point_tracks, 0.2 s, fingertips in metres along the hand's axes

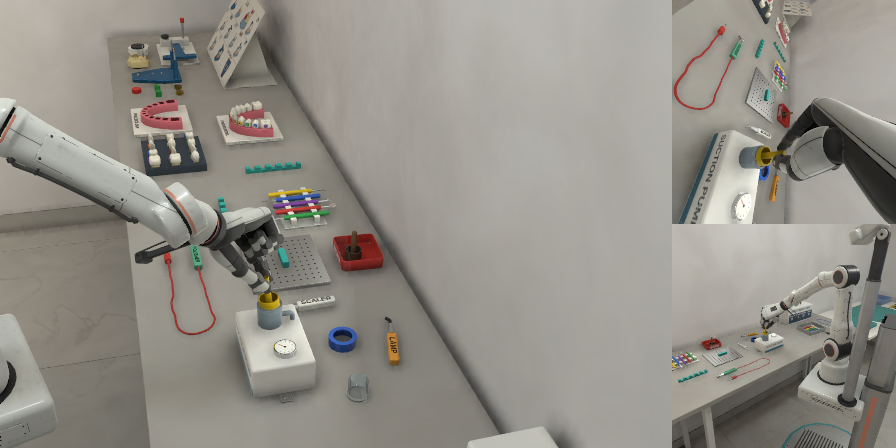R -135 103 1458, 48 73 48, 9 -59 81, 0, tips 21 52 177, 23 80 179, 9 65 89, -14 61 79, -31 59 72. Base. Camera 1028, 3 -85 -52
0: (228.2, 231.5, 1.401)
1: (262.4, 281.3, 1.450)
2: (264.1, 274.4, 1.466)
3 thumb: (0.021, 0.052, 0.177)
4 index: (0.023, 0.080, 0.179)
5 middle: (0.009, 0.065, 0.089)
6 ring: (-0.014, 0.061, 0.079)
7 little: (-0.031, 0.059, 0.072)
base: (0.000, 0.000, 0.000)

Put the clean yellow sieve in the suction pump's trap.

0: (235.4, 235.2, 1.404)
1: (265.5, 286.1, 1.456)
2: (267.2, 279.3, 1.472)
3 thumb: (0.023, 0.070, 0.171)
4 index: (0.026, 0.061, 0.172)
5 middle: (0.009, 0.064, 0.089)
6 ring: (-0.015, 0.060, 0.079)
7 little: (-0.030, 0.059, 0.073)
